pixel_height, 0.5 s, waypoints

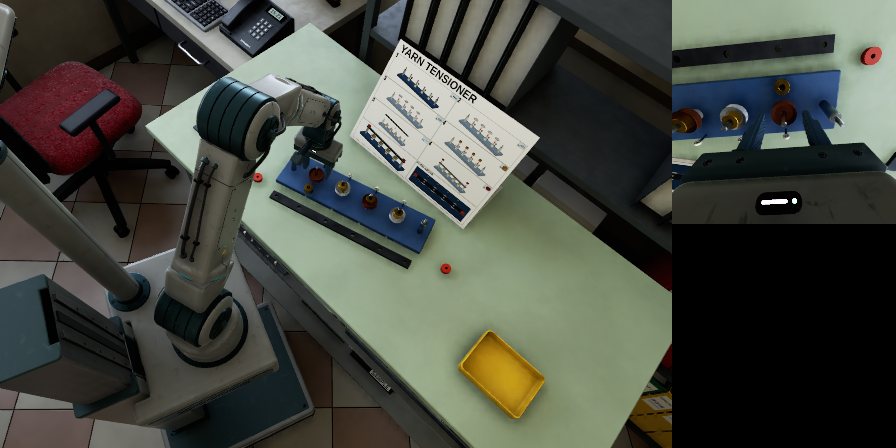R 22 970 653, 0 100 0, -88 0 47, 52. Base. Camera 1040, 7 89 45, 100 -7 0

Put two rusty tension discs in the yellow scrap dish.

R315173046500500500500 B500500500
